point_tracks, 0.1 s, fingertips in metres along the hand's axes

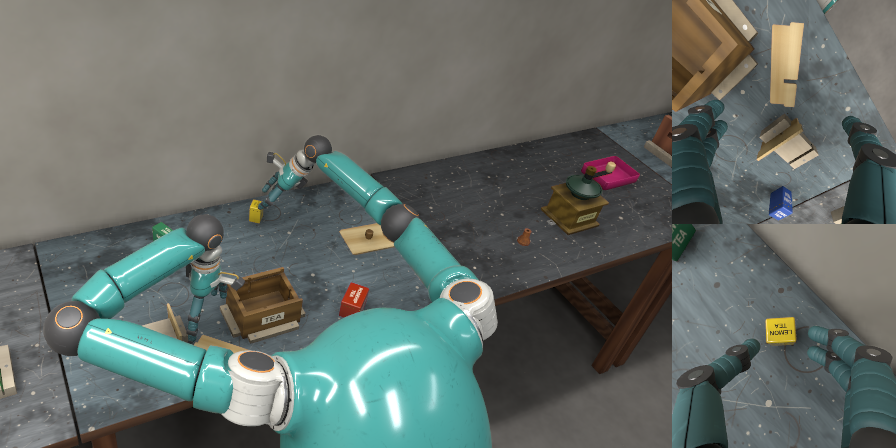R -194 -73 1823, -63 51 59, 21 -62 76, 49, tips 0 -34 146, 12 32 147, -12 32 147. L -285 194 1438, -12 76 64, -27 60 -75, 122, tips 0 71 146, 12 -68 147, -12 -68 147. Base. Camera 1227, 12 -75 -65
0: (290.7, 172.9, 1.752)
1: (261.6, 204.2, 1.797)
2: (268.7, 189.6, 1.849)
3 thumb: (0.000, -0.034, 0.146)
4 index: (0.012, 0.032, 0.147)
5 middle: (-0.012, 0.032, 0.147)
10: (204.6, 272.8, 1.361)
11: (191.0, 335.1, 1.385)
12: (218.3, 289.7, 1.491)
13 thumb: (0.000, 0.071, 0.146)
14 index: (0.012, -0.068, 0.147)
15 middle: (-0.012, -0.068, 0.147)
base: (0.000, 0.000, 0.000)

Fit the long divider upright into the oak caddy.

0: (290.6, 172.9, 1.752)
1: (261.5, 204.3, 1.796)
2: (268.7, 189.6, 1.849)
4 index: (0.012, 0.033, 0.147)
5 middle: (-0.012, 0.033, 0.147)
10: (204.7, 274.8, 1.365)
11: (192.9, 333.9, 1.395)
12: (216.7, 294.2, 1.489)
13 thumb: (0.000, 0.061, 0.145)
14 index: (0.012, -0.058, 0.146)
15 middle: (-0.012, -0.058, 0.146)
